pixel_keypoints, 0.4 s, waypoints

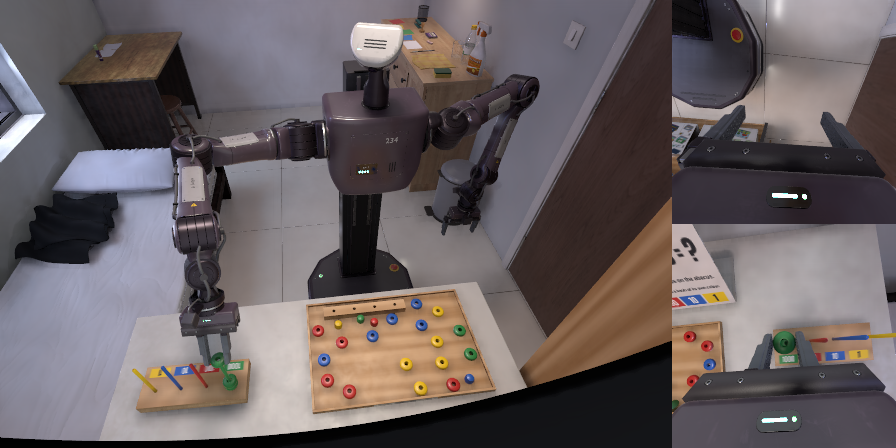R -259 293 772, 5 96 27, -100 7 -5, 32. L 497 27 1440, 1 70 71, 99 -10 8, 110. Base. Camera 1697, -1 -70 -71

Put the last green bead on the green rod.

R379642547390710544382712546 L627476500635506500605510500 B500500500
